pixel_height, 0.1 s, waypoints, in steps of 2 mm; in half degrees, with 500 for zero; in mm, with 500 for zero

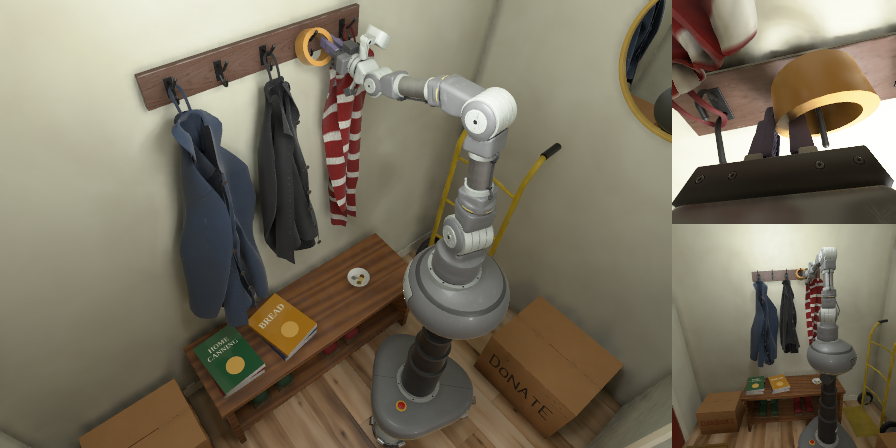R -12 650 1258, -64 -12 76, -76 0 -65, 17. Camera 1839, 1 76 65, 100 -2 0

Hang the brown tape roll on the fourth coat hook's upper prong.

R326042593500500500483
